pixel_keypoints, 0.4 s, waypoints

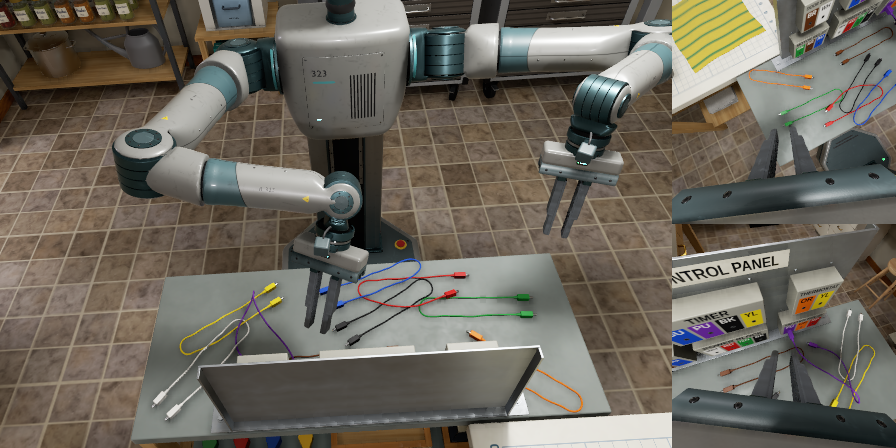R -35 187 952, -17 92 37, -91 -29 30, 22. L 429 9 976, -5 84 55, -95 -20 23, 22. Base. Camera 1002, -5 -64 -77

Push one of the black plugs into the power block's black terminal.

R525566533515647541499630547 L737422500707501500729507500 B500500500
